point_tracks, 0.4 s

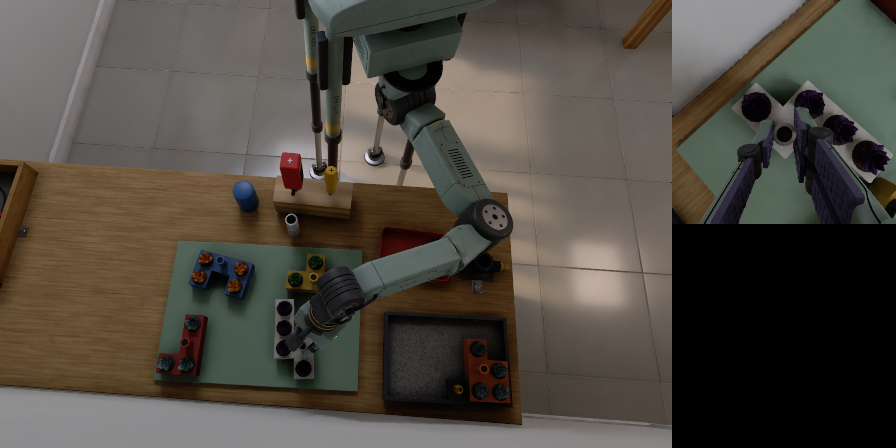R -70 261 972, -31 58 75, -68 -69 25, 19. Base. Camera 1085, 1 -34 -94
0: (318.5, 321.1, 0.882)
1: (308.5, 351.3, 0.967)
2: (296.5, 337.8, 0.977)
base: (0.000, 0.000, 0.000)

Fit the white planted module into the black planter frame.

0: (317.8, 317.4, 0.833)
1: (304.2, 346.2, 0.920)
2: (297.7, 338.8, 0.925)
